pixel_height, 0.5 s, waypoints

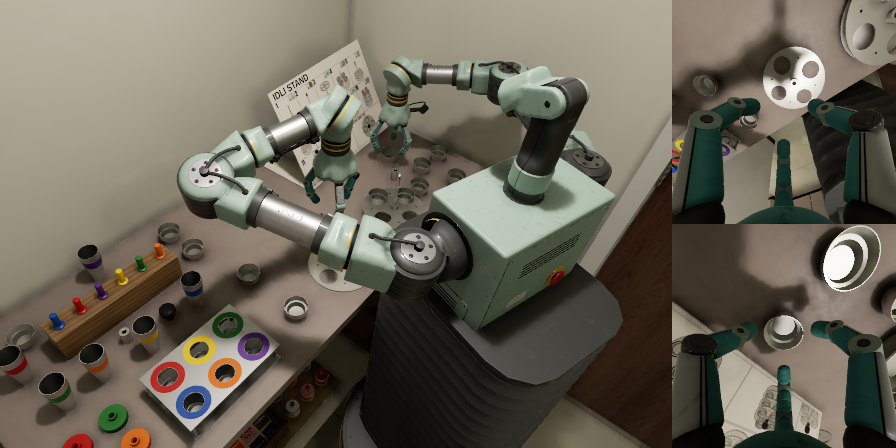R 206 906 1225, 1 100 0, -29 0 -96, 69, tips 0 -42 146, 37 21 147, -37 21 147. L 26 756 800, 1 100 0, 73 0 69, 62, tips 0 39 146, 34 -19 146, -34 -20 147. Base. Camera 969, 3 72 70, 100 -4 0

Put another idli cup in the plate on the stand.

R388151031500500501484t500509500i492496500m507495500 L332201213500500500501t500499500i500500500m500500500 B500500500
